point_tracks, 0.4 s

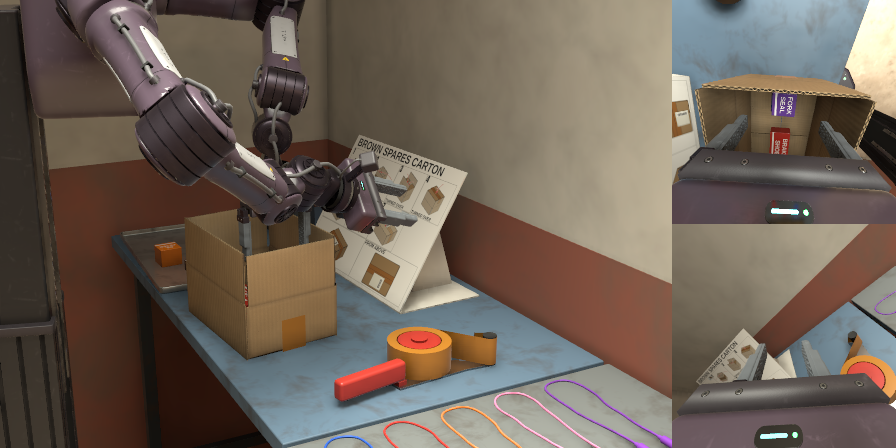R 110 -31 1488, 78 14 61, 25 82 -51, 50. L -106 45 1610, 2 96 29, -85 17 -50, 103. Base. Camera 1511, -1 -96 -30
0: (345.6, 192.2, 1.415)
1: (396.1, 187.1, 1.506)
2: (408.3, 221.6, 1.470)
10: (272.6, 182.8, 1.575)
11: (244.0, 254.7, 1.580)
12: (305.0, 242.1, 1.641)
base: (0.000, 0.000, 0.000)

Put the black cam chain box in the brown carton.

0: (345.6, 192.3, 1.415)
1: (396.1, 187.3, 1.506)
2: (408.2, 221.8, 1.470)
10: (260.8, 129.9, 1.584)
11: (232.5, 201.5, 1.588)
12: (294.3, 191.2, 1.647)
